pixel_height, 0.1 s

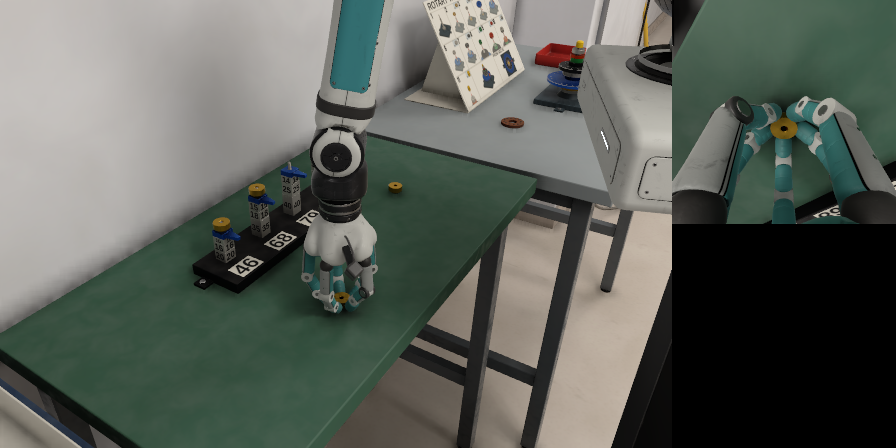R -1 583 726, 0 100 -1, -72 1 70, 22, tips 0 -18 147, 17 -5 146, 11 16 147, -12 16 146, -18 -5 147. Base. Camera 599, -1 53 85, 100 2 0

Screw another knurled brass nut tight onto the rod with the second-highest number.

R340290027500500500485t500516491i478506487m486482487r512483489l524506486 B500500500
